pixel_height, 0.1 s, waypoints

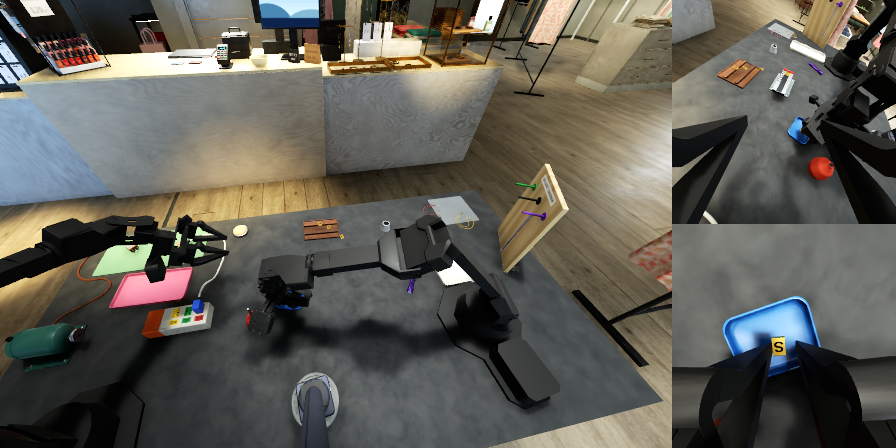R -129 649 304, 7 99 12, 94 -3 -33, 21. L -280 471 365, 81 54 23, 41 -24 -88, 66. Camera 668, 0 73 68, 100 0 0

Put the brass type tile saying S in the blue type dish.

R289298031500500501499 L221245197500500500500
